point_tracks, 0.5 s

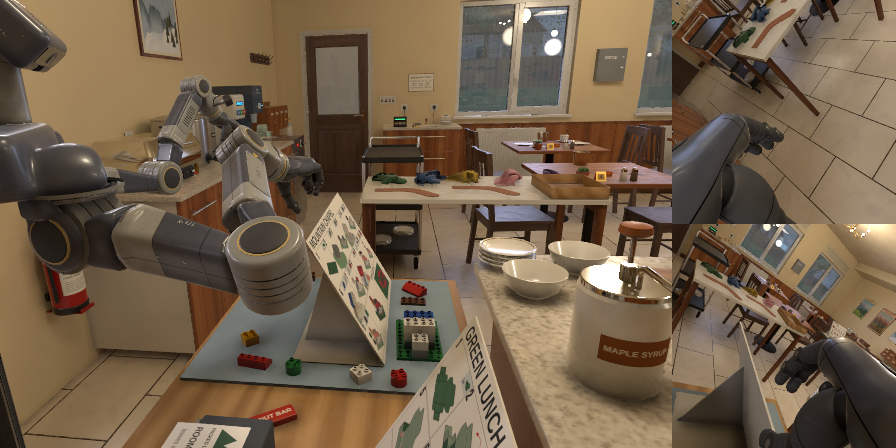R -69 -55 975, 24 72 66, 49 -67 56, 46, tips 15 16 124, 23 77 126, 6 77 125, -10 40 66, -22 39 60. L -333 -231 1467, 3 96 29, -55 25 -79, 96, tips 15 12 123, 21 -106 124, 4 -106 125, -13 -107 122, -28 -104 102. Base. Camera 548, -3 -96 -29
0: (286.2, 152.3, 0.897)
1: (295.2, 207.5, 0.957)
2: (311.2, 188.1, 0.994)
3: (0.015, 0.016, 0.124)
4: (0.023, 0.077, 0.126)
5: (0.006, 0.077, 0.125)
6: (-0.010, 0.040, 0.066)
7: (-0.022, 0.039, 0.060)
10: (229.6, 114.5, 1.433)
11: (219.6, 154.6, 1.421)
12: (245.7, 150.1, 1.513)
13: (0.015, 0.012, 0.123)
14: (0.021, -0.106, 0.124)
15: (0.004, -0.106, 0.125)
16: (-0.013, -0.107, 0.122)
17: (-0.028, -0.104, 0.102)
base: (0.000, 0.000, 0.000)

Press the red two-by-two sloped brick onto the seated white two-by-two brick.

0: (254.6, 178.3, 0.976)
1: (267.1, 229.6, 1.026)
2: (274.7, 211.5, 1.075)
5: (0.006, 0.077, 0.126)
6: (-0.010, 0.040, 0.067)
7: (-0.021, 0.039, 0.060)
10: (229.8, 114.7, 1.434)
11: (219.8, 154.8, 1.422)
12: (245.9, 150.2, 1.514)
